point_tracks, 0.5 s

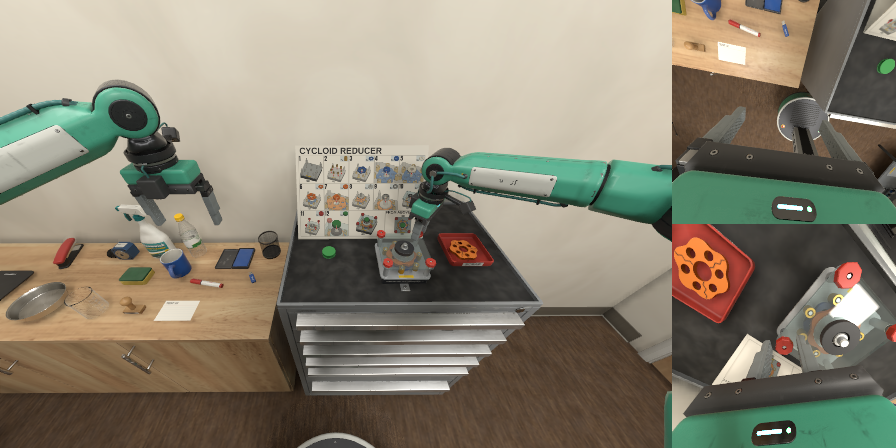R 243 24 658, -1 76 65, -66 48 -58, 36. L -310 -12 469, 0 77 64, 100 -1 1, 110. Base. Camera 531, 0 -76 -65
0: (429.6, 197.1, 0.580)
1: (422.1, 226.6, 0.674)
2: (413.5, 236.2, 0.641)
10: (157.6, 163.9, 0.392)
11: (218.0, 217.2, 0.470)
12: (155.6, 217.7, 0.469)
base: (0.000, 0.000, 0.000)

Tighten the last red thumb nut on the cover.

0: (429.9, 197.1, 0.579)
1: (412.5, 225.5, 0.677)
2: (424.3, 237.7, 0.637)
10: (157.4, 164.2, 0.392)
11: (217.9, 217.4, 0.470)
12: (155.4, 217.9, 0.469)
